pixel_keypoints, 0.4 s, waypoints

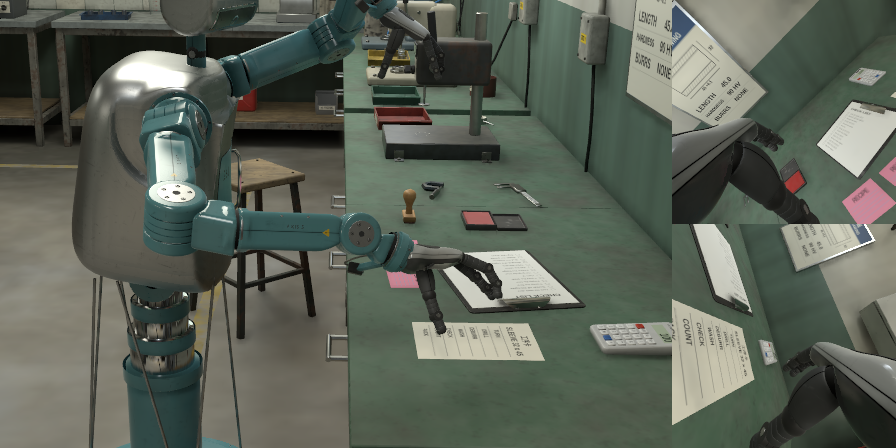R 210 136 1557, 50 86 1, 81 -47 33, 94, tips 15 -7 124, 21 101 125, 4 103 125. L 154 -314 2020, -2 95 31, -100 -2 0, 96, tips 15 12 123, 21 -106 124, 4 -106 125. Camera 705, 2 -95 -31

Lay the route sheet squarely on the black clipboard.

R593532506583652514632620526t500501500i500500500m500498500 L572181549543263548596264548
